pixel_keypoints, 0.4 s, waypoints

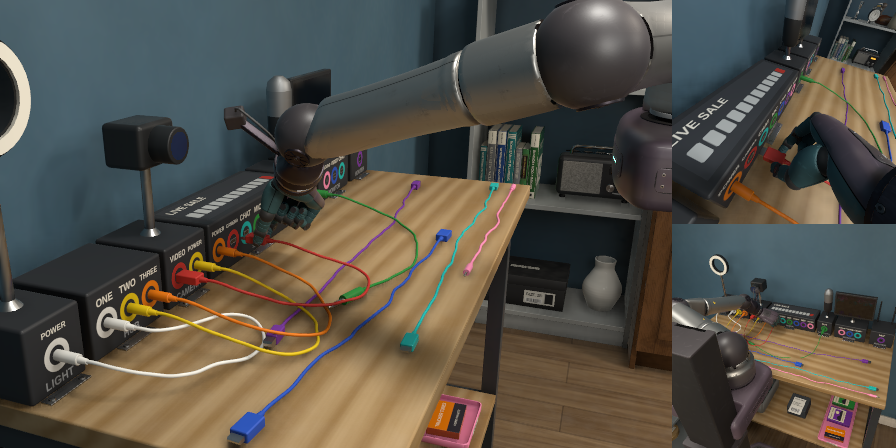R -106 16 1036, -43 80 41, 29 -30 91, 6, tips 17 32 125, 15 62 126, 7 45 63, -10 42 57, -22 42 51. Base. Camera 1196, 0 -95 -32

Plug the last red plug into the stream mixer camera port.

R460422480425525487430519482t500513496i502487496m500500500r500500500l500500500
